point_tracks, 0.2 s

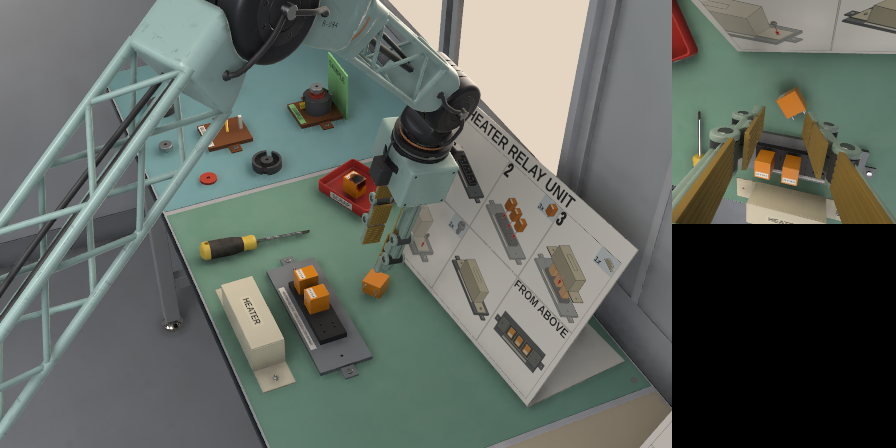R 73 36 1612, -22 65 73, 34 75 -57, 50. Base. Camera 1206, 0 -75 -67
0: (398.2, 196.0, 1.525)
1: (371.3, 229.0, 1.632)
2: (387.0, 261.3, 1.592)
base: (0.000, 0.000, 0.000)

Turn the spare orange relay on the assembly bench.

0: (391.1, 193.8, 1.530)
1: (374.4, 230.2, 1.639)
2: (380.9, 261.5, 1.591)
